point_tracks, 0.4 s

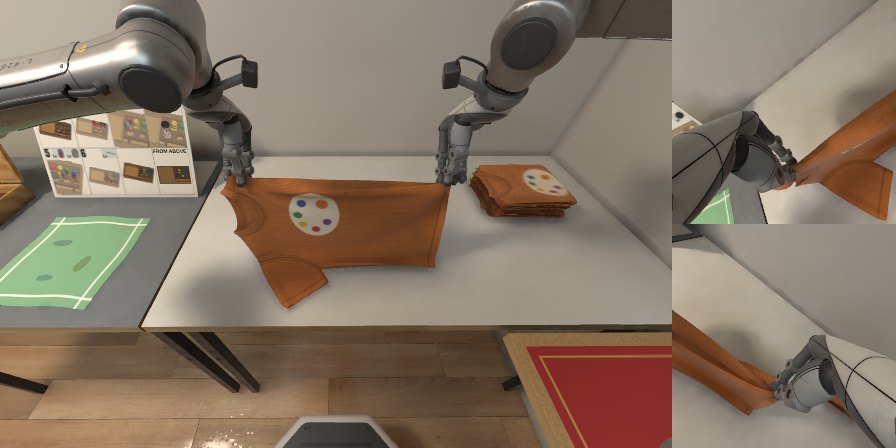R 206 -86 477, 0 88 47, -1 -47 88, 0, tips 18 47 133, 27 55 136, 3 51 134, -11 48 130. L -173 -88 478, 0 88 47, 0 47 -88, 0, tips 17 -40 135, 26 -54 136, 2 -53 135, -11 -50 131. Base. Head 0 46. Camera 500, 0 -69 -72
0: (461.3, 105.4, 0.421)
1: (448.7, 178.3, 0.468)
2: (444.5, 174.9, 0.486)
3: (0.018, 0.047, 0.133)
4: (0.027, 0.055, 0.136)
5: (0.003, 0.051, 0.134)
6: (-0.011, 0.048, 0.130)
10: (229.3, 104.3, 0.421)
11: (239.8, 177.2, 0.469)
12: (243.2, 173.8, 0.487)
13: (0.017, -0.040, 0.135)
14: (0.026, -0.054, 0.136)
15: (0.002, -0.053, 0.135)
16: (-0.011, -0.050, 0.131)
base: (0.000, 0.000, 0.000)
head: (0.001, 0.805)

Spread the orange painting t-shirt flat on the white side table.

0: (447.0, 116.7, 0.475)
1: (437.4, 181.2, 0.520)
2: (433.9, 178.3, 0.538)
3: (0.024, 0.086, 0.110)
4: (0.018, 0.028, 0.121)
5: (0.006, 0.041, 0.128)
6: (-0.011, 0.052, 0.132)
10: (240.3, 115.7, 0.475)
11: (248.8, 180.3, 0.521)
12: (251.6, 177.4, 0.539)
13: (0.023, -0.085, 0.109)
14: (0.018, -0.027, 0.122)
15: (0.006, -0.041, 0.128)
16: (-0.011, -0.052, 0.132)
